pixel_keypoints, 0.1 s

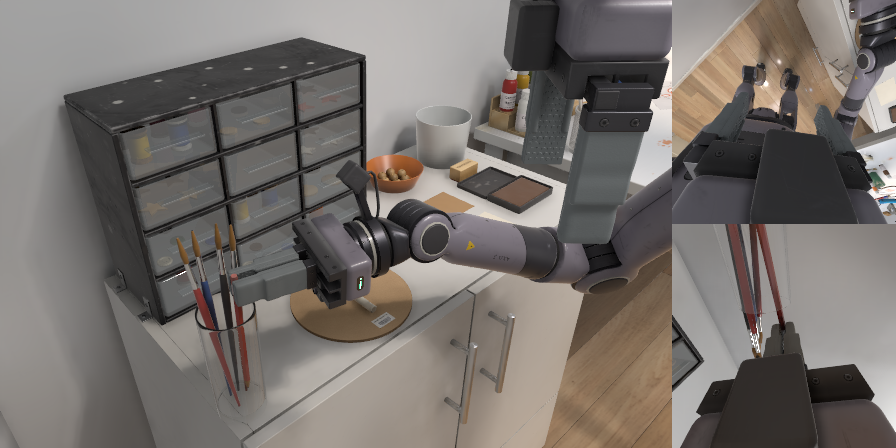R -93 62 569, -90 26 -35, 44 55 -71, 7. L 150 -29 375, 3 84 54, 7 -54 84, 94. Camera 544, -3 -84 -54

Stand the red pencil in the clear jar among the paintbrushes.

R513557515406598512412617521 L763149500
